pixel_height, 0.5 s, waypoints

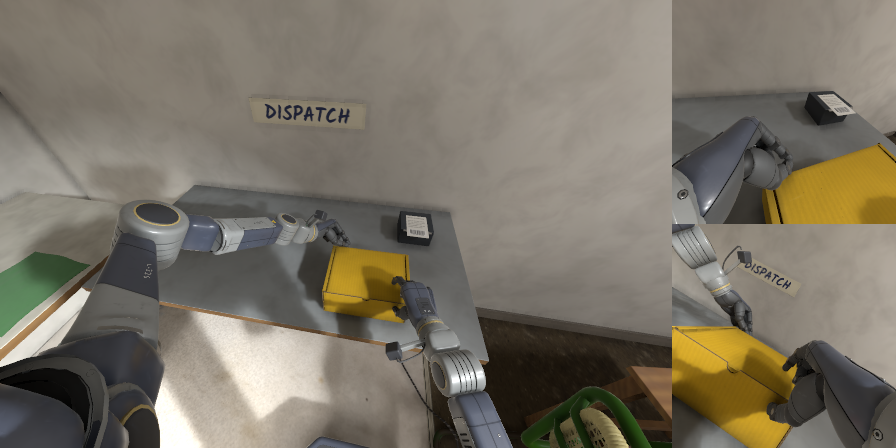R 159 575 351, -20 79 58, 1 -59 81, 35, tips 15 12 124, 15 81 125, 7 44 74, -10 40 66, -21 39 60. L 33 586 551, 68 72 -15, -21 -1 -98, 0, tips 15 -41 122, 19 -51 126, 6 -44 68, -10 -41 61, -22 -40 55. Base. Head 10 42. Camera 687, 0 67 74, 100 0 0

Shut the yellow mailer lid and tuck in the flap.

R394294111500500500496t500504500i500500500m500500500r500500500l500501498 L345243098500500500500t498501500i500500499m500501500r500500501l500500500 B500499500 E503500
